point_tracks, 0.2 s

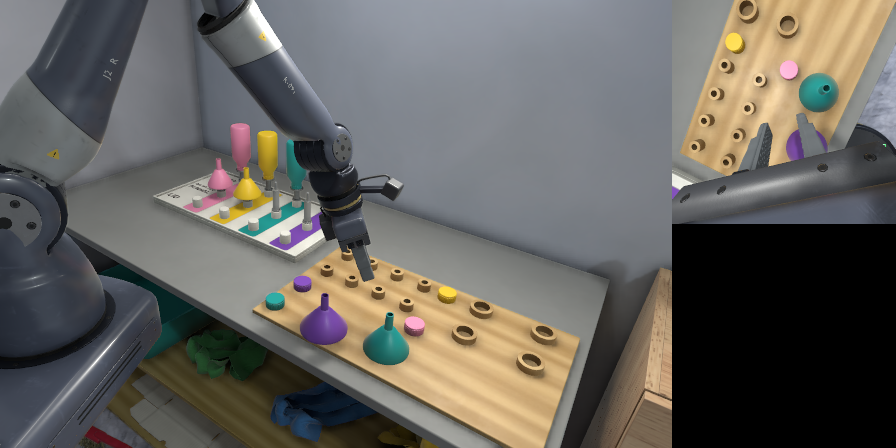R 50 72 793, 30 83 48, 7 48 -88, 34. Base. Camera 1326, 4 -88 -47
0: (343.3, 205.7, 0.736)
1: (362.2, 256.5, 0.816)
2: (366.2, 274.2, 0.769)
base: (0.000, 0.000, 0.000)

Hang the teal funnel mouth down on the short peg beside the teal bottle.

0: (360.8, 218.3, 0.703)
1: (380.5, 271.7, 0.780)
2: (382.8, 291.0, 0.732)
